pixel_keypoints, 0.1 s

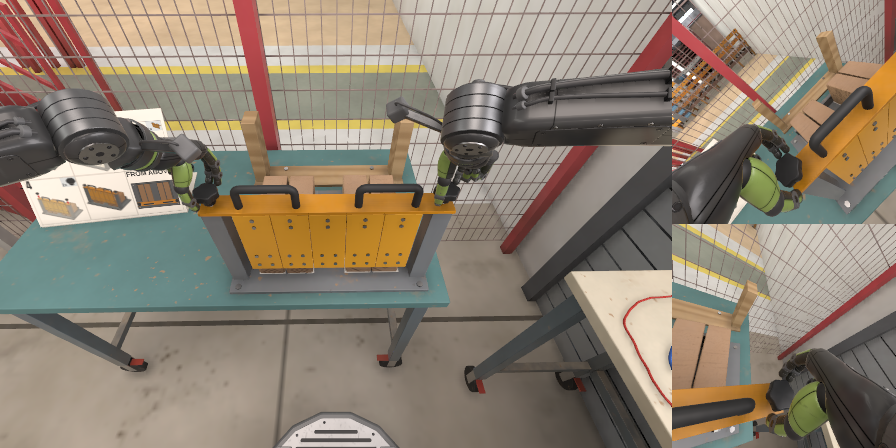R 205 -68 548, 1 64 77, 55 -64 53, 54, tips 15 12 124, 24 81 126, 6 82 126, -10 40 63, -22 39 56. L -244 -60 544, 0 64 77, -20 76 -62, 54, tips 15 -12 124, 24 -81 126, 6 -81 125, -10 -40 63, -21 -39 56. Base. Head 0 50. Camera 684, 0 -64 -77

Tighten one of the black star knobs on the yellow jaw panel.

R630359501609463498607426505t500500500i500501500m500500500r500500503l500501502 L342366502367470505370432499t500500500i500500500m500500500r500500502l500500501 B500500500
